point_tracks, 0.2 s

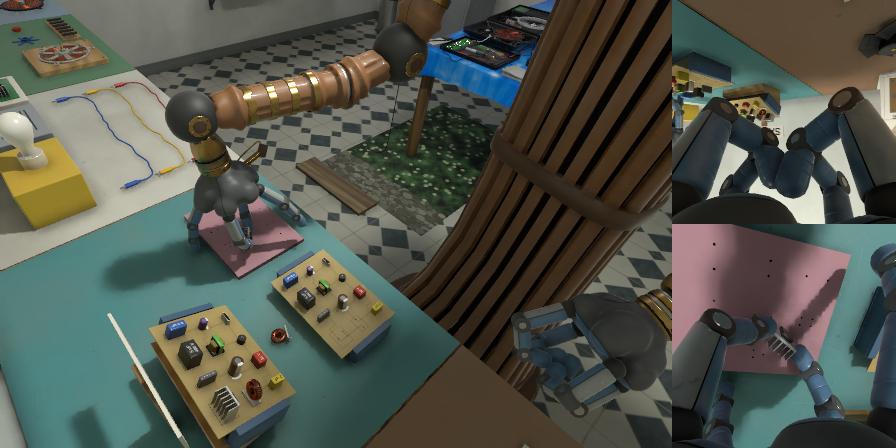R -189 19 827, 15 68 72, 15 71 -69, 29, tips 0 -24 178, 116 0 176, 0 24 178, -116 0 177. L 248 216 534, -79 54 29, 56 83 -2, 1, tips 0 8 97, 5 -5 106, 0 -13 125, -9 4 118. Base. Camera 652, 6 -71 -70
0: (226.8, 190.5, 0.741)
1: (246.5, 223.9, 0.844)
2: (246.4, 240.5, 0.810)
3: (0.000, -0.024, 0.178)
4: (0.116, 0.000, 0.176)
5: (0.000, 0.024, 0.178)
6: (-0.116, 0.000, 0.177)
10: (602.1, 341.2, 0.499)
11: (519.9, 386.7, 0.534)
12: (511.2, 373.8, 0.534)
13: (0.000, 0.008, 0.097)
14: (0.005, -0.005, 0.106)
15: (0.000, -0.013, 0.125)
16: (-0.009, 0.004, 0.118)
base: (0.000, 0.000, 0.000)

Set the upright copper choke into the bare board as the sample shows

0: (226.9, 190.4, 0.741)
1: (246.5, 226.2, 0.839)
2: (246.4, 237.8, 0.815)
3: (0.000, -0.020, 0.177)
5: (0.000, 0.018, 0.176)
10: (602.1, 341.2, 0.500)
11: (520.1, 387.0, 0.534)
12: (511.1, 373.6, 0.534)
13: (0.000, 0.012, 0.164)
14: (0.007, -0.001, 0.027)
15: (0.001, -0.012, 0.026)
16: (-0.013, -0.002, 0.025)
